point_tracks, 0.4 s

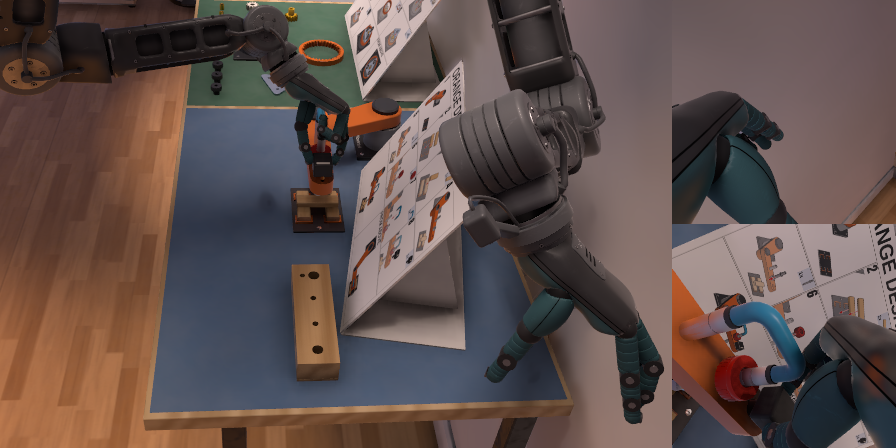R -21 -111 1229, -4 98 17, 99 2 13, 15, tips 15 25 124, 15 66 125, 7 45 63, -11 43 55. L 198 142 643, -14 90 42, -96 -23 18, 96, tips 15 12 123, 21 -106 124, 4 -106 125, -13 -107 122. Camera 1628, 7 -76 -65
0: (324.9, 82.1, 1.208)
1: (311.5, 155.4, 1.226)
2: (332.8, 156.1, 1.231)
3: (0.015, 0.025, 0.124)
4: (0.015, 0.066, 0.125)
5: (0.007, 0.045, 0.063)
6: (-0.011, 0.043, 0.055)
10: (603.3, 266.0, 0.593)
11: (496.8, 369.3, 0.653)
12: (632.4, 405.2, 0.632)
13: (0.015, 0.012, 0.123)
14: (0.021, -0.106, 0.124)
15: (0.004, -0.106, 0.125)
16: (-0.013, -0.107, 0.122)

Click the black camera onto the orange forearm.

0: (324.7, 85.5, 1.212)
1: (316.0, 158.7, 1.231)
2: (328.0, 159.1, 1.233)
3: (0.017, 0.046, 0.118)
4: (0.018, 0.046, 0.118)
6: (-0.010, 0.043, 0.056)
10: (603.3, 266.0, 0.593)
11: (497.0, 369.3, 0.653)
12: (632.5, 405.1, 0.632)
